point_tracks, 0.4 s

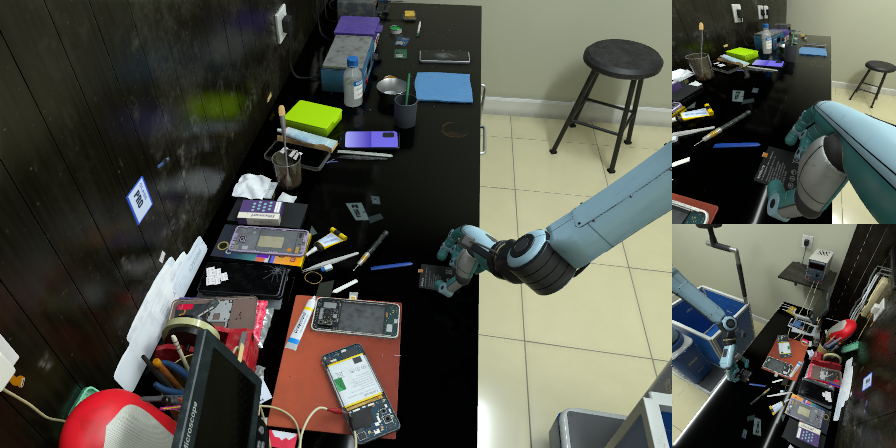R 199 91 1018, -49 55 68, 20 -69 70, 37, tips 18 17 137, 18 93 138, 7 52 88, -12 48 79, -26 47 71. Camera 801, -4 -72 -69
0: (480.5, 236.8, 0.936)
1: (437.6, 281.5, 0.997)
2: (439.3, 259.2, 1.038)
3: (0.018, 0.017, 0.137)
4: (0.018, 0.093, 0.138)
5: (0.007, 0.052, 0.088)
6: (-0.012, 0.048, 0.079)
7: (-0.026, 0.047, 0.071)

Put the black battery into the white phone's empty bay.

0: (479.1, 243.4, 0.948)
1: (436.7, 287.1, 1.009)
2: (438.4, 264.9, 1.050)
4: (0.018, 0.094, 0.138)
5: (0.008, 0.052, 0.089)
6: (-0.012, 0.048, 0.080)
7: (-0.025, 0.047, 0.072)
